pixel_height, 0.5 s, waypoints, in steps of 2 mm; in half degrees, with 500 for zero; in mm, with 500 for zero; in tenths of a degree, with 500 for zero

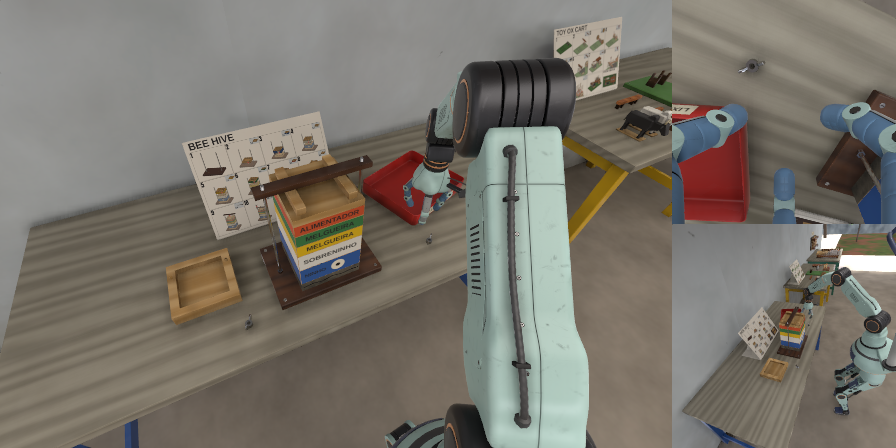R 237 621 626, 1 100 1, -96 1 -27, 62, tips 0 -39 147, 34 20 147, -33 20 147. Base. Camera 1521, 0 74 68, 100 0 0

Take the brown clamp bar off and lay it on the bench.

R398172521500566502499t500499500i500499500m500500500 B500500500
